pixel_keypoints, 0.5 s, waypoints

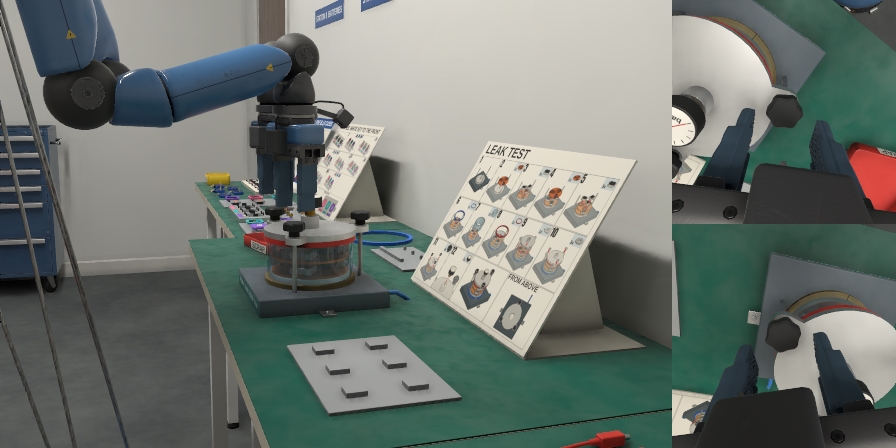R -66 -36 1108, -1 98 17, -62 -14 77, 51. L -109 -63 1258, -1 98 18, -62 -15 77, 50. Base. Camera 342, 1 -98 -18

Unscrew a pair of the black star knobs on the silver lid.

R458388505470504507447495503 L438378505429473503448479507 B500500500
